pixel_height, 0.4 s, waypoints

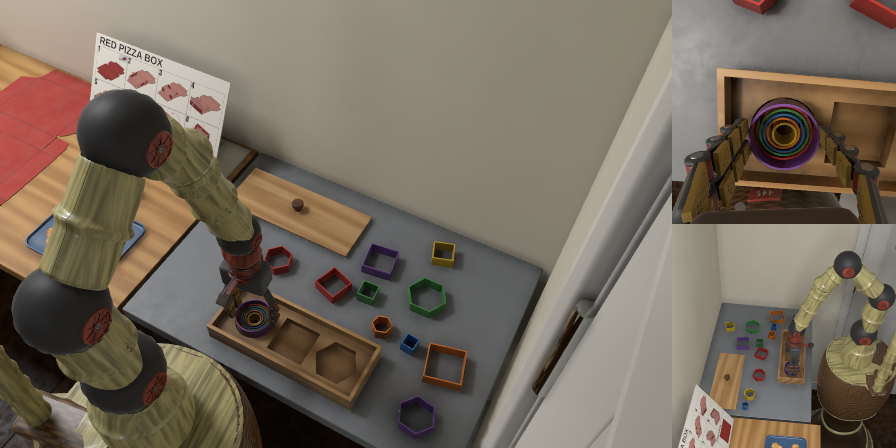R -172 1195 719, 0 100 0, 93 0 -37, 79. Base. Camera 1253, 0 78 63, 100 0 0

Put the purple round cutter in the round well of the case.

R253314049500500500494 B500500500
